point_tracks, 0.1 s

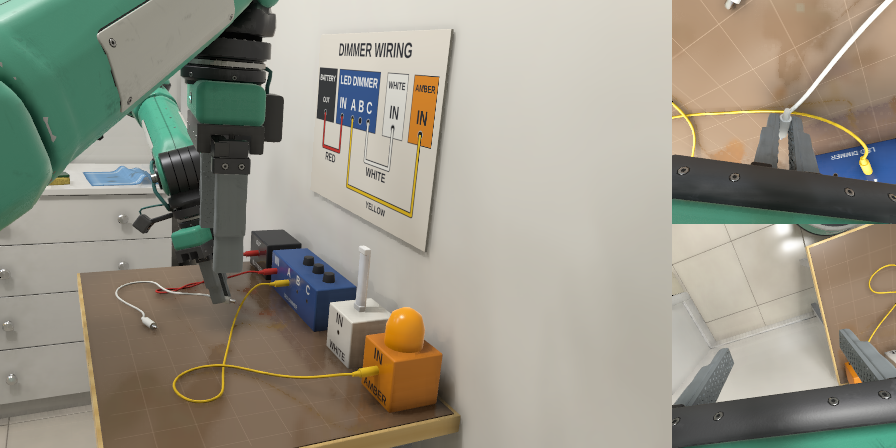R -95 7 483, -8 96 25, -29 -26 92, 110. L -190 115 969, 25 96 15, 25 -21 95, 10. Base. Camera 424, 8 -96 -25
0: (222.6, 80.7, 0.453)
1: (227.9, 256.8, 0.423)
2: (210.3, 211.8, 0.543)
10: (198.3, 222.9, 0.951)
11: (223.2, 290.0, 0.984)
12: (215.2, 296.0, 0.955)
base: (0.000, 0.000, 0.000)

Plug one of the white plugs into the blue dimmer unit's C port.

0: (222.2, 80.8, 0.452)
1: (227.6, 257.0, 0.423)
2: (210.0, 212.0, 0.542)
10: (221.7, 226.1, 0.940)
11: (245.5, 292.2, 0.978)
12: (243.8, 296.7, 0.958)
